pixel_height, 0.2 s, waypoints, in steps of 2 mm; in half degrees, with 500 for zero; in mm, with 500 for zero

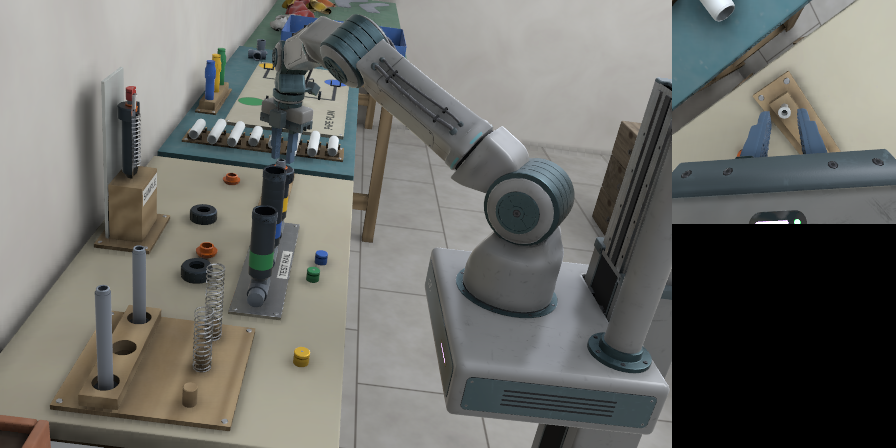R -52 587 1520, 0 100 0, 85 0 -52, 29. Camera 1469, 5 44 90, 99 -12 0

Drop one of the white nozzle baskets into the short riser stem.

R281161433
